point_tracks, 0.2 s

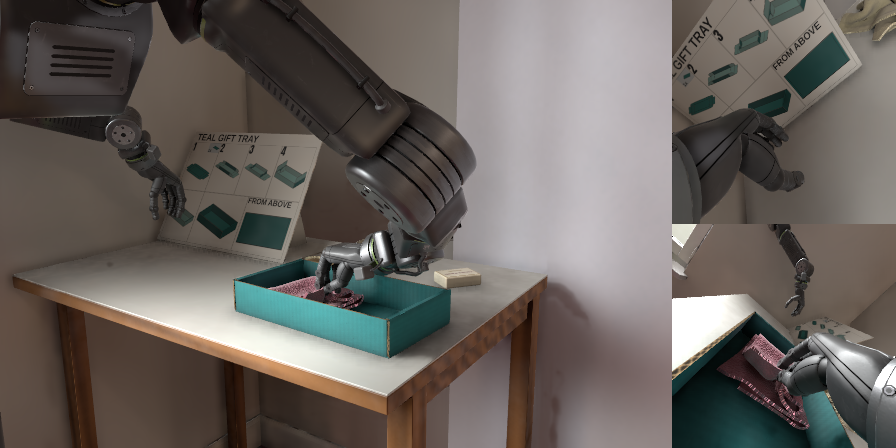R -13 110 974, -32 80 50, -62 -58 53, 0, tips 13 44 101, 19 49 107, 3 47 106, -11 39 103, -23 41 92. L -356 -22 1273, -4 99 13, -54 9 -84, 44, tips 13 -11 104, 17 -68 105, 3 -68 105, -11 -68 103, -24 -69 91. Base. Camera 1082, -1 -98 -20
0: (351.2, 231.8, 0.913)
1: (330.6, 295.0, 0.968)
2: (322.9, 287.1, 0.979)
3: (0.013, 0.044, 0.101)
4: (0.019, 0.049, 0.107)
5: (0.003, 0.047, 0.106)
6: (-0.011, 0.039, 0.103)
7: (-0.023, 0.041, 0.092)
10: (166.0, 155.4, 1.257)
11: (153.9, 213.8, 1.246)
12: (177.4, 211.5, 1.300)
13: (0.013, -0.011, 0.104)
14: (0.017, -0.068, 0.105)
15: (0.003, -0.068, 0.105)
16: (-0.011, -0.068, 0.103)
17: (-0.024, -0.069, 0.091)
base: (0.000, 0.000, 0.000)

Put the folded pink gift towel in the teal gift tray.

0: (351.8, 230.6, 0.918)
1: (332.2, 294.9, 0.971)
2: (324.3, 287.3, 0.981)
3: (0.019, 0.076, 0.074)
4: (0.015, 0.020, 0.090)
5: (0.004, 0.032, 0.098)
6: (-0.011, 0.039, 0.102)
7: (-0.023, 0.042, 0.092)
10: (165.9, 155.4, 1.257)
11: (153.8, 213.8, 1.245)
12: (177.5, 211.5, 1.300)
14: (0.018, -0.069, 0.105)
